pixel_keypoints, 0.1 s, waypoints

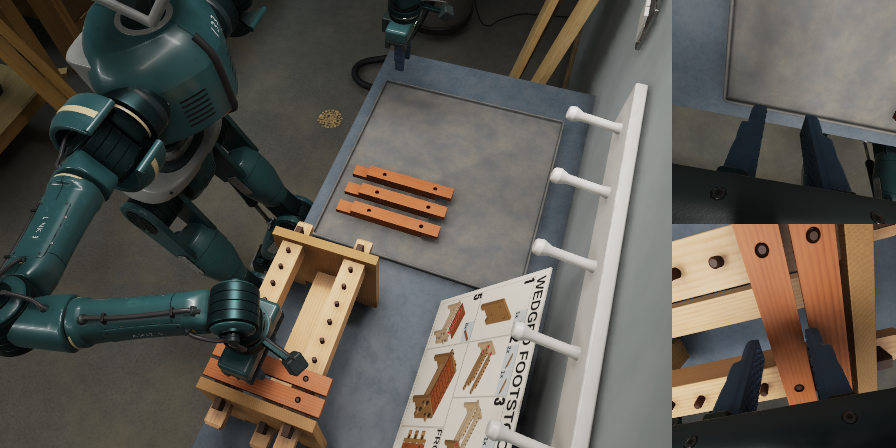R -113 214 853, 7 52 85, -36 81 -46, 36. L 151 -373 1223, 7 50 86, -39 81 -44, 30. Base. Camera 1863, -7 -51 -86

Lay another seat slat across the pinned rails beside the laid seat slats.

R437590517457609517441662514 L567188500
